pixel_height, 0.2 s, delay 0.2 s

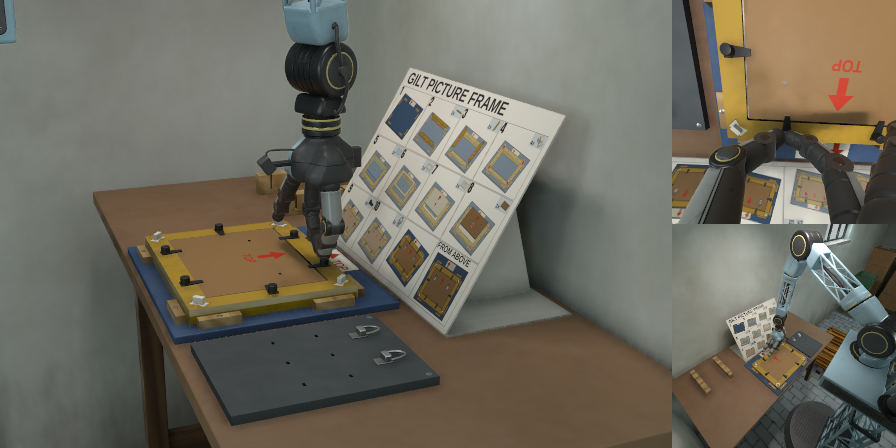R -22 473 1341, 0 100 0, -37 0 93, 0, tips 0 -10 176, 30 126 155, 0 9 176, -30 126 156. Base. Camera 538, 0 31 95, 100 0 0

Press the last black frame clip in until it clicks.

R286245088500500500500t500500499i500500500m500496499r500500500 B500500500
